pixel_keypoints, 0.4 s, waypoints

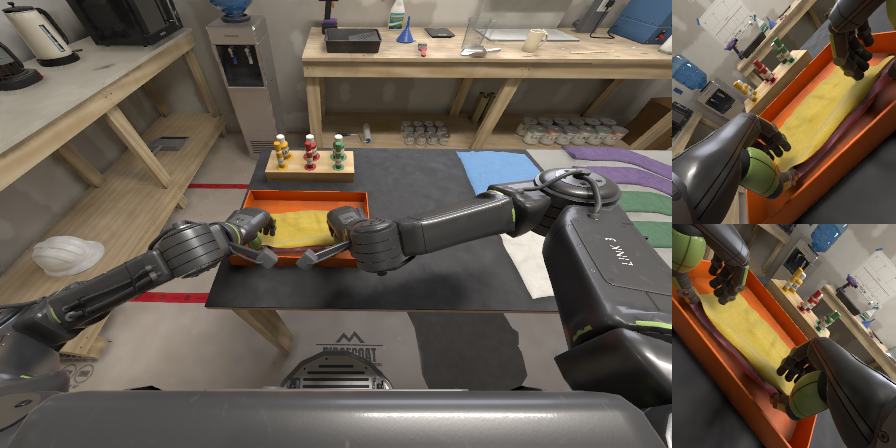R 7 38 538, -1 47 88, -32 -84 44, 24, tips 15 27 125, 21 67 125, 4 66 126, -13 67 122, -28 68 109. L -169 38 544, 1 45 89, -23 87 -44, 26, tips 15 -26 124, 21 -67 125, 4 -67 125, -12 -65 122, -28 -68 110. Base. Head 0 52. Camera 496, 0 -61 -79

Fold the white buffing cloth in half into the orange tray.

R503483498505535494498509501t500500500i500501501m500499500r500500500l500501500 L413485497427532500432510494t500500500i500500500m500500500r500498500l500498500 B500500500 E500500
